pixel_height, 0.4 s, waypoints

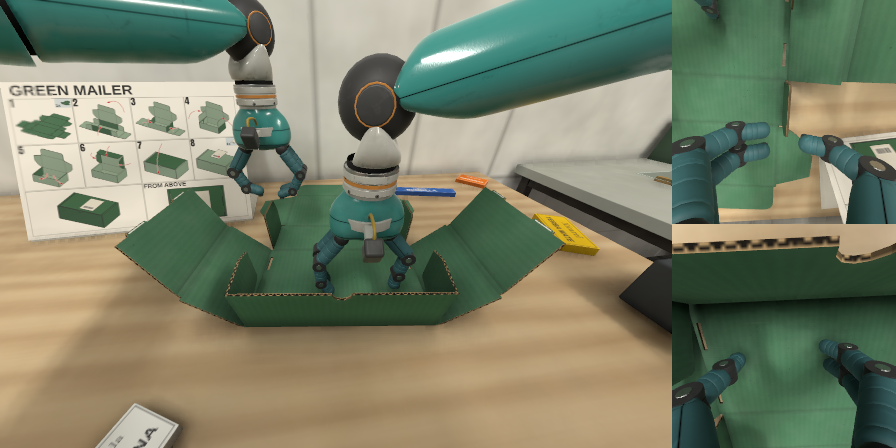R 36 252 235, -1 100 0, -100 -1 -2, 83, tips 0 -51 145, 12 46 146, -12 52 146. L -119 183 380, -1 100 -1, -100 -1 -1, 27, tips 0 23 129, 12 -21 131, -12 -21 131. Base. Head 0 33. Camera 270, 0 54 84, 100 0 0

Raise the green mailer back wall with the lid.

R360288000499500500496t500504501i500501501m500499501 L274207060500499499501t500501500i500500500m500500500 B500500500
